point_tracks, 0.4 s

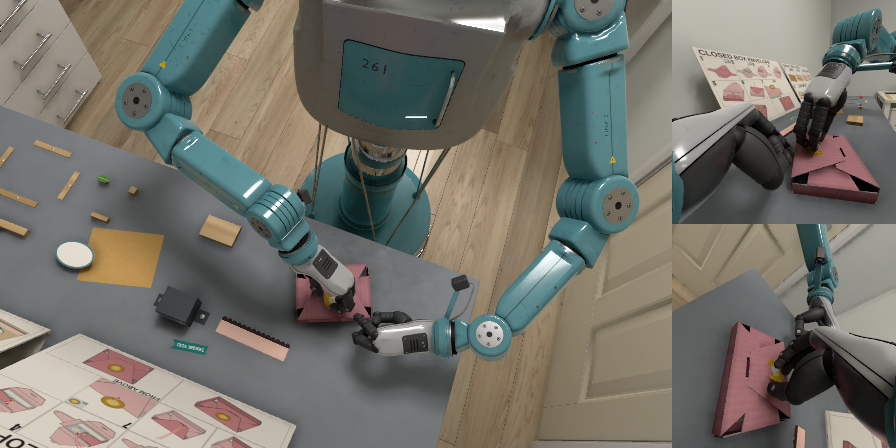R -14 132 893, -10 57 82, 86 46 -21, 21, tips 16 28 124, 24 64 125, 6 64 125. L 42 169 873, -61 -16 77, 78 -31 55, 0, tips 21 -44 80, 18 -47 124, 6 -43 75. Base. Camera 1733, 5 -40 -92
0: (333.9, 262.8, 0.795)
1: (317.8, 290.2, 0.897)
2: (337.1, 301.4, 0.888)
3: (0.016, 0.028, 0.124)
4: (0.024, 0.064, 0.125)
5: (0.006, 0.064, 0.125)
10: (408.0, 341.7, 0.780)
11: (362.9, 315.9, 0.878)
12: (354.4, 320.5, 0.867)
13: (0.021, -0.044, 0.080)
14: (0.018, -0.047, 0.124)
15: (0.006, -0.043, 0.075)
base: (0.000, 0.000, 0.000)

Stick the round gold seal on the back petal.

0: (330.2, 273.4, 0.786)
1: (316.9, 290.9, 0.897)
2: (336.7, 302.7, 0.889)
3: (0.015, 0.028, 0.125)
4: (0.024, 0.066, 0.125)
10: (412.0, 341.7, 0.781)
11: (366.5, 315.9, 0.879)
12: (358.1, 320.6, 0.868)
13: (0.022, -0.044, 0.080)
14: (0.018, -0.048, 0.125)
15: (0.006, -0.044, 0.075)
